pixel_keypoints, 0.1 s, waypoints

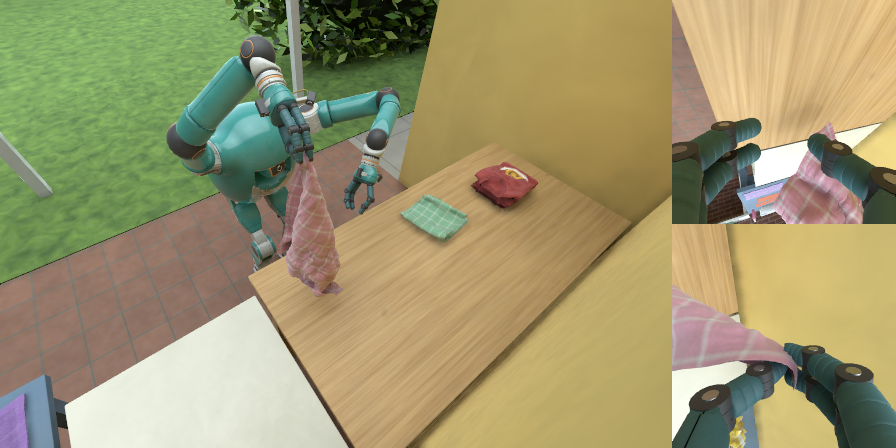R -68 -136 628, 40 91 -11, 34 -26 -91, 0, tips 0 -6 146, 12 5 148, -12 8 148. L 70 -58 1090, -28 94 20, 64 34 -69, 37, tips 0 28 146, 12 -26 147, -12 -26 147. Base. Camera 1763, 2 -65 -76

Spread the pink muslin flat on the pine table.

R442320500464401500467395500t500523487i500482491m500481491 L529423499524477503515471496t500500500i500500500m500500500 B500500500
